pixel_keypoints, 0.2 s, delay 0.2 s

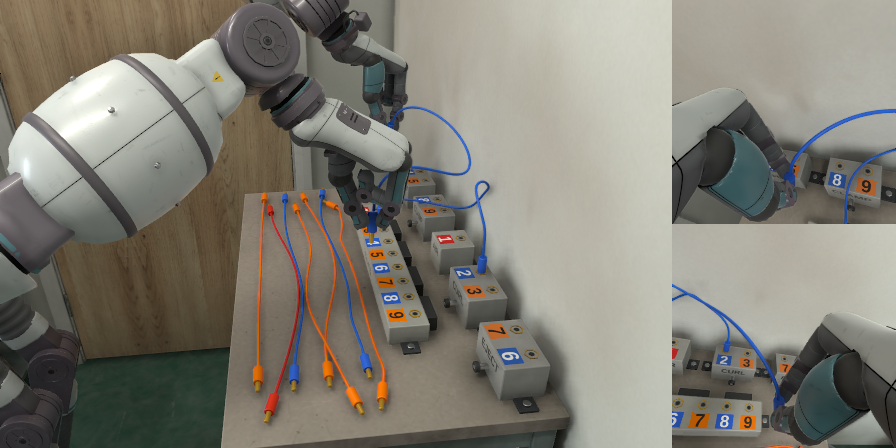R 47 -10 713, 8 78 63, 97 9 -24, 0, tips 20 43 153, 24 70 155, 9 56 78. L 96 -188 1035, 14 92 36, -72 34 -61, 0, tips 20 -44 153, 25 -70 155, 9 -56 78. Camera 1372, -2 -88 -47

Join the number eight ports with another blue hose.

R564450567560530587577532587t504515495i503485494m500500500 L574300545589394520595389520t503485495i502516494m500500500
